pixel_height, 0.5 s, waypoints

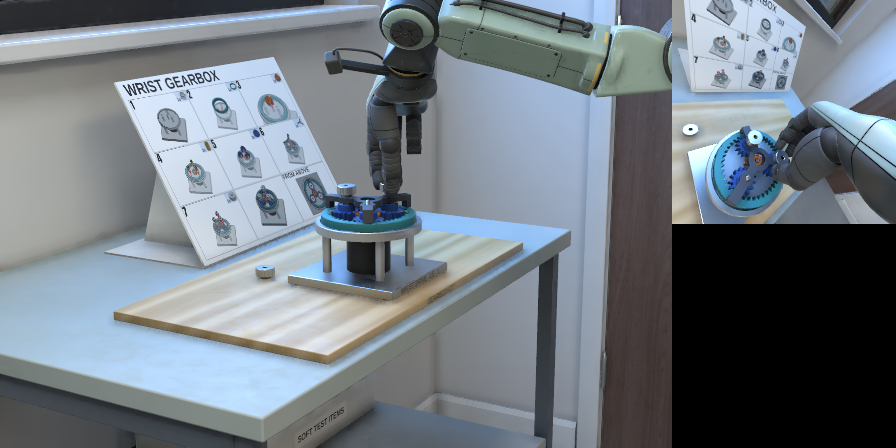R 67 305 1485, 1 100 1, -6 -1 100, 23, tips 19 35 149, 31 77 150, 7 77 149, -14 52 68. Camera 451, 0 24 97, 100 2 0

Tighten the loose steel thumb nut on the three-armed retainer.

R389178147500423502505t501498500i500503500m501503500r501497509
